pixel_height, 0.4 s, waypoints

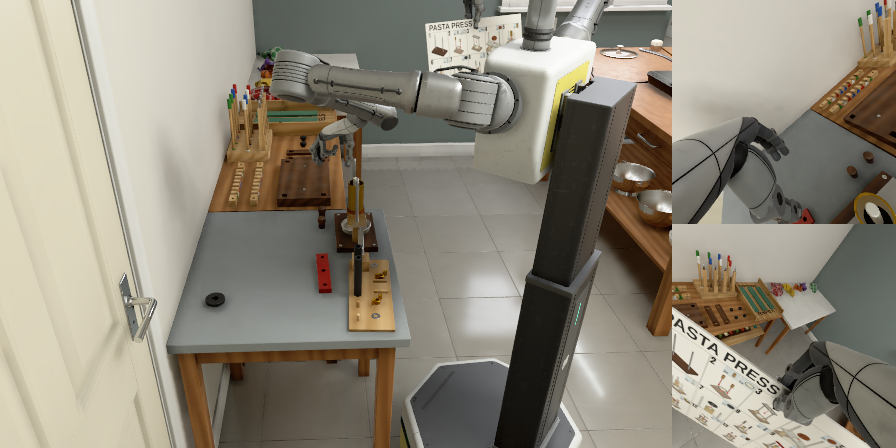R 484 446 2112, 10 97 -21, -44 23 87, 0, tips 17 44 133, 26 56 136, 7 56 135, -11 46 60. L -10 715 1567, -3 100 2, 99 3 -12, 65, tips 12 -10 134, 26 -91 136, 7 -92 135, -11 -44 71. Base. Camera 1007, 0 51 86, 100 0 0

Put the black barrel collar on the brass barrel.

R474024563500500500500t499547470i490467479m497478486r500500500 L293164326499495500502t500501500i500499500m500499500r500500500 B500500500
